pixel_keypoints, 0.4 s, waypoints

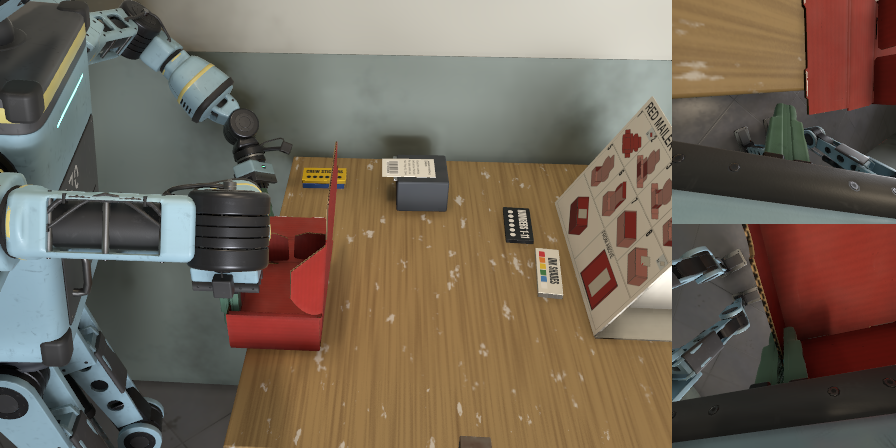R -180 160 1296, 1 82 57, 100 3 -6, 3. L -148 -17 1638, 30 95 -10, -33 0 -94, 0. Base. Camera 917, -1 -82 -58

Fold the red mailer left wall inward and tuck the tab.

R390555500389635500405637500 L423408491430484481434487481
